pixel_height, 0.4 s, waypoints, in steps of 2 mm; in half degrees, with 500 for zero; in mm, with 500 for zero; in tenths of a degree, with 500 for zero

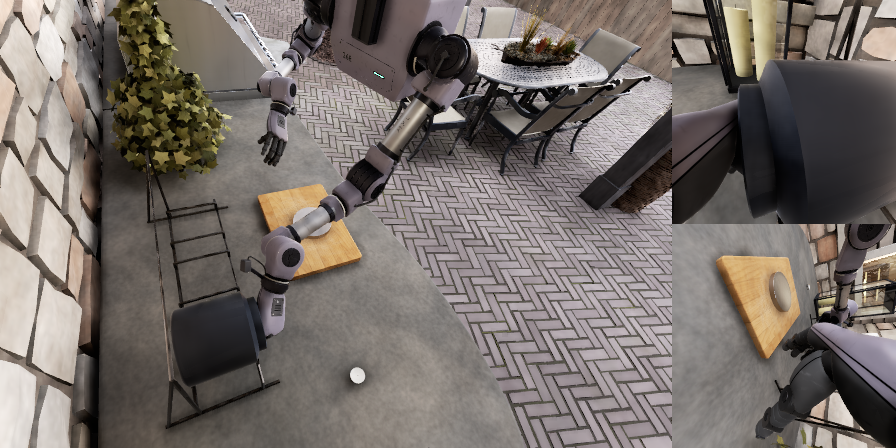R -144 716 932, -55 80 -25, 49 6 -87, 96, tips 15 -13 123, 26 106 124, 5 106 125, -16 106 122, -40 102 103. L -113 758 285, -59 77 -22, -40 -6 91, 25, tips 16 -17 124, 22 -68 126, 5 -45 63, -12 -43 55, -28 -40 51. Base. Camera 1766, 11 75 65, 99 -15 0

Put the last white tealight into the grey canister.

R266151525t500500500i500500500m500500500r500500500l500500500 L283317521497499509509t499504500i501489500m500501510r500502509l501503507 B500500500
